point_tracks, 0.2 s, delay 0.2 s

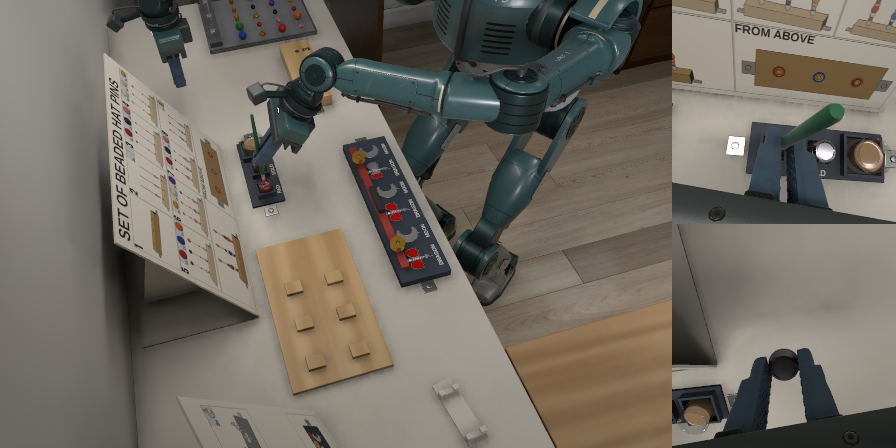R -319 -299 1183, 2 63 78, -37 -72 59, 24. L -135 -123 1059, -55 59 59, -17 -77 62, 7. Base. Camera 843, -3 -63 -78
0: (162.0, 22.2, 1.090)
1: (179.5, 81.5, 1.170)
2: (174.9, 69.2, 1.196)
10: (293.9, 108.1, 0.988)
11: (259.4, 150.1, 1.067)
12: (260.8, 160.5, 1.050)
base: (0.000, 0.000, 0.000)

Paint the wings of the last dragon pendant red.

0: (162.2, 22.1, 1.090)
1: (179.2, 80.5, 1.173)
2: (175.3, 70.0, 1.195)
10: (293.7, 105.4, 0.983)
11: (259.3, 149.0, 1.060)
12: (260.3, 156.9, 1.047)
